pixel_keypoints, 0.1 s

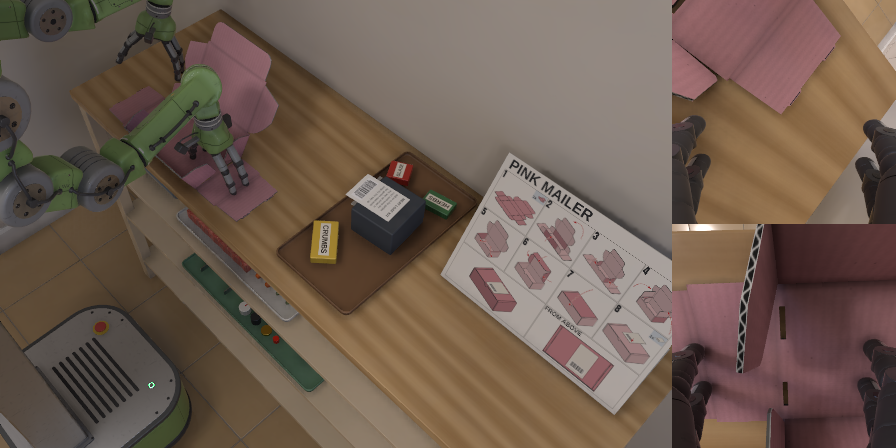R -272 -130 1648, 1 60 80, -70 -57 44, 126, tips 18 -74 147, 18 74 147, -18 74 147, -18 -74 147. L -468 -404 1801, -29 68 67, -95 -27 -14, 126, tips 18 74 147, 18 -74 146, -18 -74 146, -18 74 147. Base. Camera 2110, 0 -60 -80

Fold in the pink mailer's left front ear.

R375366505401445506364396503t500505501i500497501m500497501r500505501 L327211501295260502349283501t500495502i500508503m500508503r500493503 B500500500
